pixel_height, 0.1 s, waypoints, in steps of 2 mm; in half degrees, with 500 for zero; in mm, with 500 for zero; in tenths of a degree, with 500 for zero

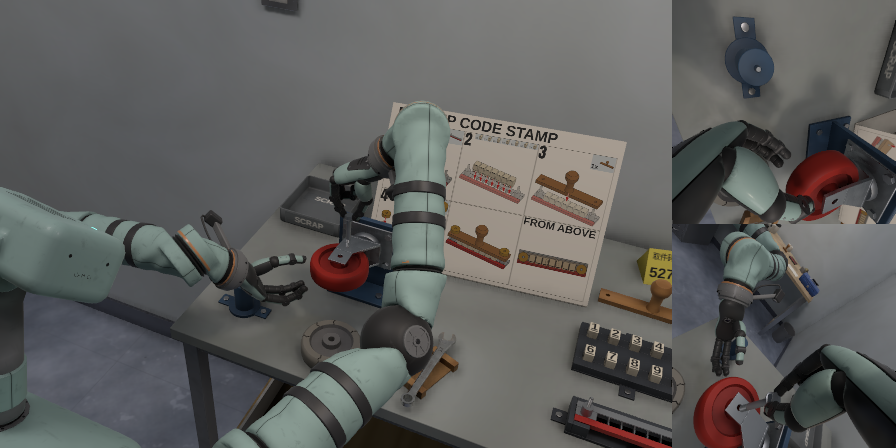R 41 614 847, 2 100 8, -90 -2 44, 2, tips 13 29 104, 14 50 105, 6 37 53. L -39 728 831, 93 1 36, 2 -100 -2, 45, tips 13 -11 104, 18 -68 105, 4 -68 105. Base. Camera 1682, 2 60 80, 100 -3 0

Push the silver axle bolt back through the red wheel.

R342215528501500500498t500509497i501491497m500500501 L289262490500500500501t500500500i500500500m500500500 B499500500
